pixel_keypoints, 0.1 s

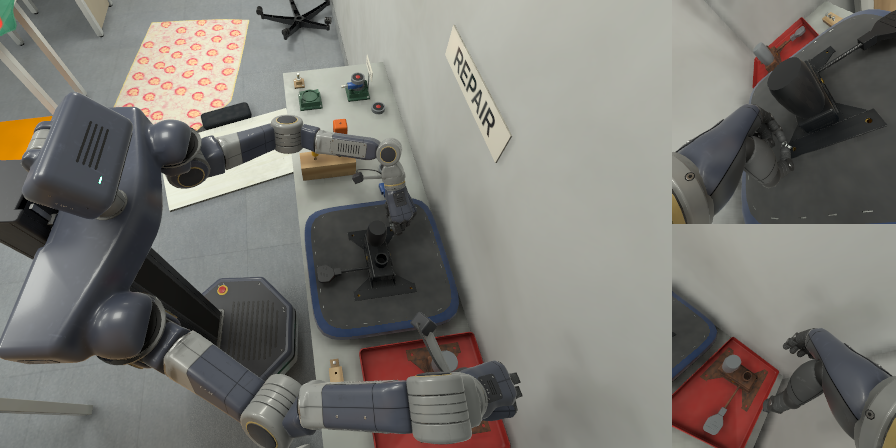R 229 276 618, 2 48 87, 97 -22 10, 88, tips 15 -5 124, 20 98 126, 4 98 125, -13 99 122, -28 99 105. L 173 9 1086, 3 53 85, -31 -80 52, 1, tips 17 -34 107, 18 -56 108, 6 -44 69, -10 -41 62, -21 -40 56. Base. Camera 1039, -2 -49 -87

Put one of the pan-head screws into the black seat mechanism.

R656724500600750500660723500t500500500m500500501r500500500l500500501 L559471505554502502556506506t500498499i500501499m500500500r500500500l501500500
